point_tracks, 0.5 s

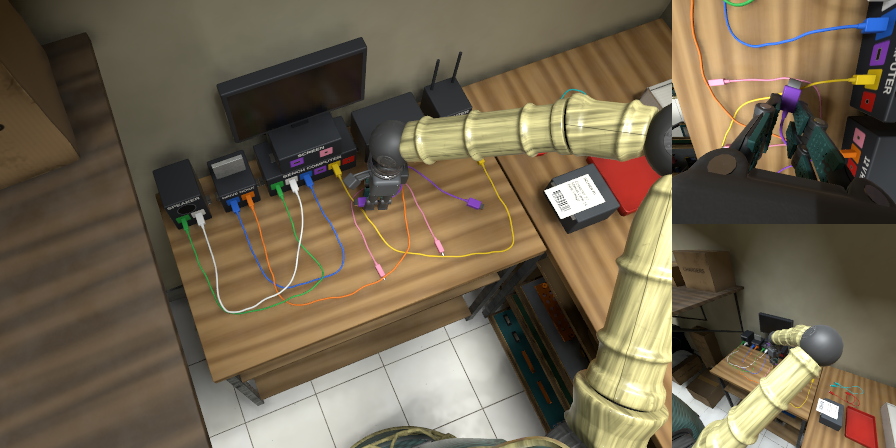R 88 -57 1327, -7 40 92, -8 -92 39, 19. Camera 1320, -1 -38 -92
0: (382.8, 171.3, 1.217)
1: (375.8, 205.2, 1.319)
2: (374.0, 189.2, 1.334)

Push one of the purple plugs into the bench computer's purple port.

0: (347.7, 181.4, 1.231)
1: (340.7, 205.3, 1.342)
2: (347.4, 199.7, 1.347)
